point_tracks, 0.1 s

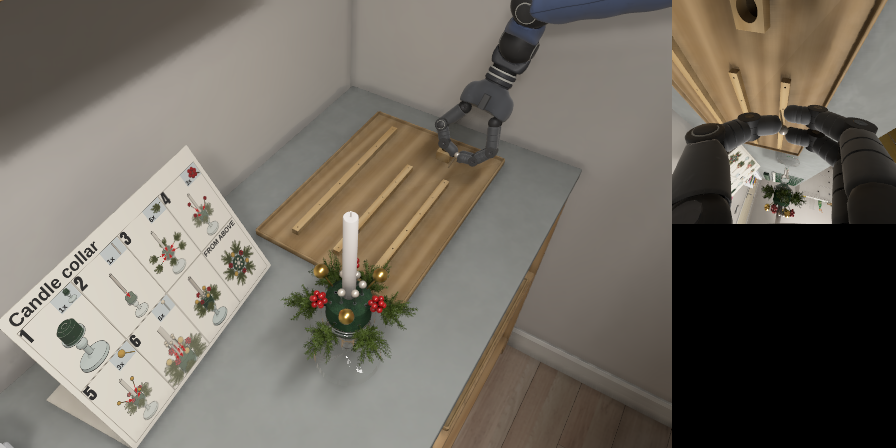R 267 -147 1237, -39 83 40, 83 51 -24, 3, tips 0 -15 158, 15 9 159, -15 13 160. Base. Camera 898, 0 -68 -73
0: (482.6, 107.4, 1.189)
1: (450.9, 154.2, 1.240)
2: (460.0, 159.2, 1.234)
3: (0.000, -0.015, 0.158)
4: (0.015, 0.009, 0.159)
5: (-0.015, 0.013, 0.160)
base: (0.000, 0.000, 0.000)

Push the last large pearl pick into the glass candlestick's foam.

0: (477.1, 100.1, 1.154)
1: (447.2, 150.4, 1.201)
2: (455.7, 154.4, 1.197)
3: (0.000, -0.013, 0.157)
5: (-0.015, 0.011, 0.159)
